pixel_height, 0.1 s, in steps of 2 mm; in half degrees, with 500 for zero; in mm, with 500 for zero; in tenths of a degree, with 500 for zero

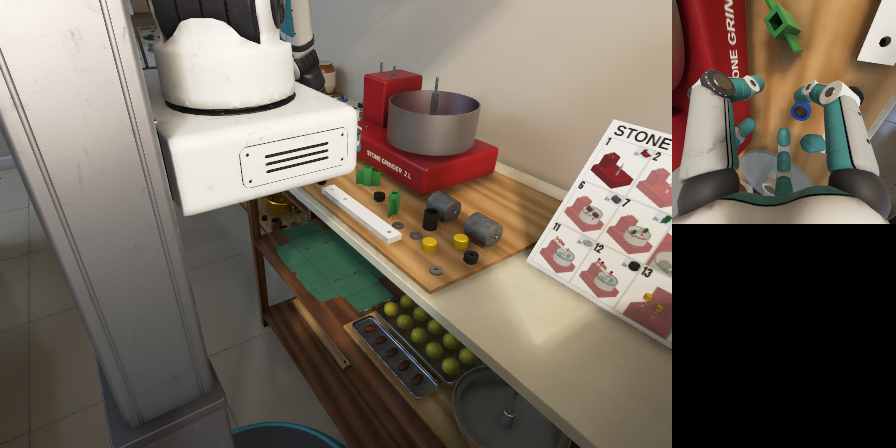R 10 425 1062, 37 92 13, -90 31 31, 56, tips 0 -49 147, 31 -10 146, 16 22 108, -19 26 147, -46 -15 146. Base. Camera 1347, 0 53 85, 100 0 0

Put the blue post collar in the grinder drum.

R334154452500500500499t500500500i500500500m500500500r500500500l500500500
